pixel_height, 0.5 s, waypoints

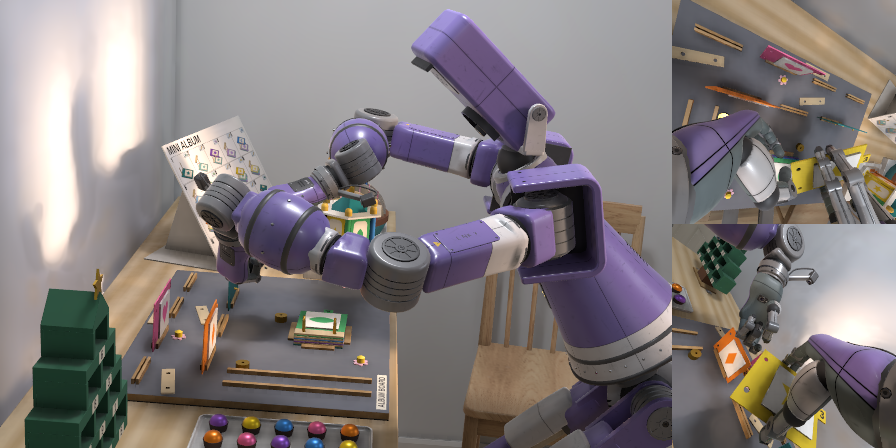R -91 574 1794, -42 91 4, -78 -34 -52, 87, tips 16 -4 125, 23 100 126, 6 97 126, -10 42 56. L -101 578 1720, 51 25 82, 39 -92 4, 7, tips 18 -31 107, 18 -63 108, 7 -43 73, -10 -40 66. Base. Camera 763, 2 28 96, 100 -6 0

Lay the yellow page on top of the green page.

R285254167500524487485t499510501i500499500m500493500r500500500 L257262187493545545499t500500500i500500499m500500501r500500500 B500500500
